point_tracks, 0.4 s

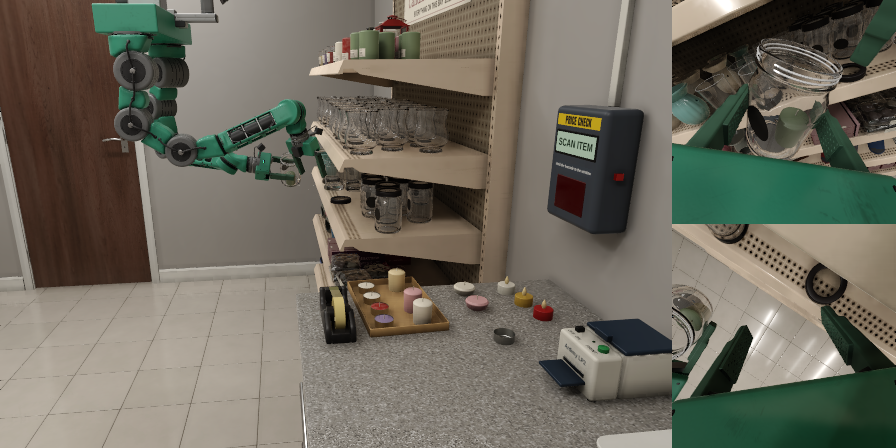R -85 -187 1813, 27 77 58, 79 16 -59, 92. L -169 -211 1944, 99 10 13, 1 75 -66, 79. Base. Camera 440, -1 -96 -28
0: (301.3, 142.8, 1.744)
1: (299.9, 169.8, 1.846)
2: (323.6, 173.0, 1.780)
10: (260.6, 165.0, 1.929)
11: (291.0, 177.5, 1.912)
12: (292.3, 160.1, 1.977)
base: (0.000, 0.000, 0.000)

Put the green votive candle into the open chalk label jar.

0: (305.0, 149.4, 1.752)
1: (311.3, 174.9, 1.857)
2: (328.5, 179.1, 1.769)
10: (258.9, 164.9, 1.943)
11: (288.5, 174.2, 1.916)
12: (290.8, 164.2, 1.981)
